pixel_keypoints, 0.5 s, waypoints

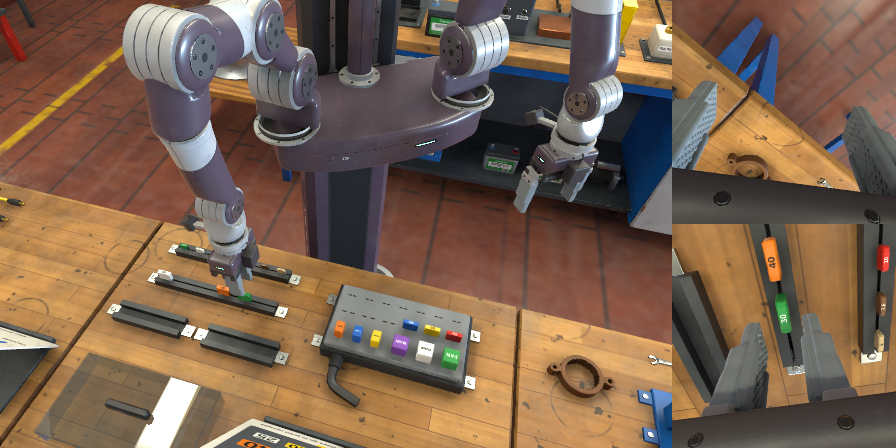R -190 115 939, 0 67 74, 29 -71 64, 28. L 401 -50 905, 0 67 75, 96 -21 19, 94. Base. Camera 855, 0 -67 -74

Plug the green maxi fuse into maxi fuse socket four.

R396541522402607524410584517 L729387500732451500680469500 B500500500
